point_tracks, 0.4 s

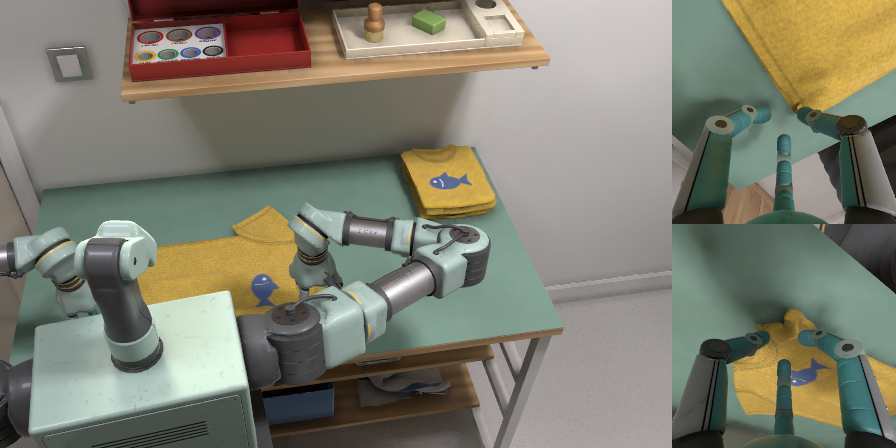R -51 156 1472, -3 64 77, -99 10 -13, 38, tips 0 -27 147, 23 13 147, -23 14 147. L -490 201 1422, 8 63 77, 99 -17 4, 35, tips 0 26 146, 22 -13 146, -22 -12 147. Base. Camera 1993, 1 -71 -70
0: (311.6, 262.3, 1.380)
1: (324.8, 294.3, 1.475)
2: (297.9, 297.5, 1.468)
3: (0.000, -0.027, 0.147)
4: (0.023, 0.013, 0.147)
5: (-0.023, 0.014, 0.147)
10: (76.3, 287.8, 1.329)
11: (111.0, 317.9, 1.423)
12: (84.5, 322.5, 1.421)
13: (0.000, 0.026, 0.146)
14: (0.022, -0.013, 0.146)
15: (-0.022, -0.012, 0.147)
base: (0.000, 0.000, 0.000)

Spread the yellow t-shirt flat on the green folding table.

0: (311.9, 261.1, 1.380)
1: (325.1, 293.4, 1.475)
2: (298.2, 296.6, 1.467)
10: (76.2, 286.1, 1.329)
11: (111.0, 316.6, 1.422)
12: (84.5, 321.2, 1.420)
